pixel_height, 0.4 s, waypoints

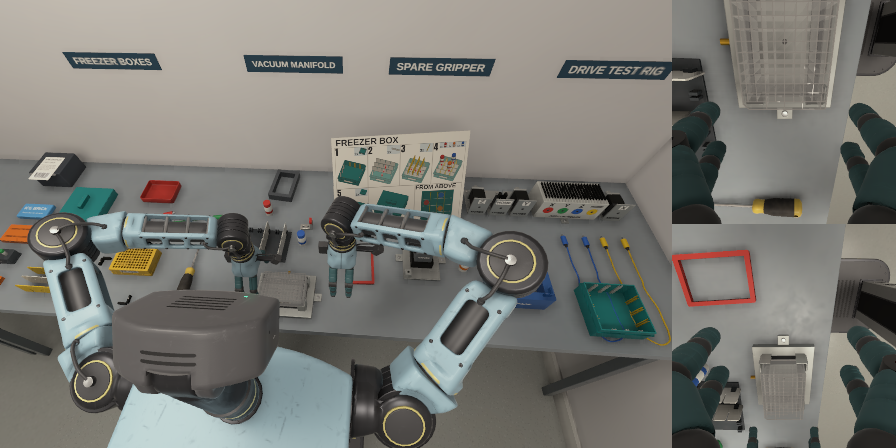R -4 758 394, -1 100 0, -8 0 -100, 99, tips 19 -58 131, 19 58 131, -19 58 131, -19 -57 131. L -243 833 415, 0 100 0, -9 0 -100, 101, tips 19 59 131, 19 -58 131, -19 -59 131, -19 59 131. Base. Camera 943, -2 82 58, 100 3 0

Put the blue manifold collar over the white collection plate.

R343270185500500499499t500499500i500501500m500501500r500499500 L255277110500500500500t500500500i500500500m500500500r500500500 B502399499
